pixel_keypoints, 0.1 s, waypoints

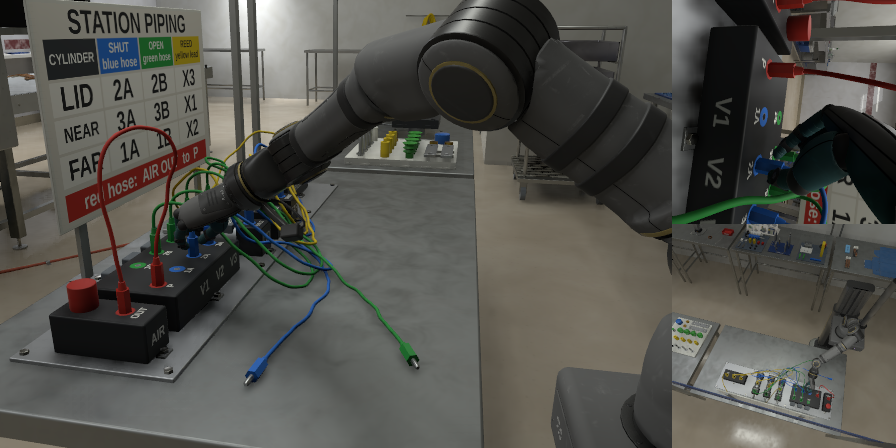R -198 26 824, -32 51 80, -91 5 -40, 5, tips 7 28 104, 14 52 106, 5 38 53. Base. Camera 357, 0 -95 -31

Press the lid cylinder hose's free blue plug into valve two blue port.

R378391433377473443353475439t504494500i499505500m500499506 B500500500
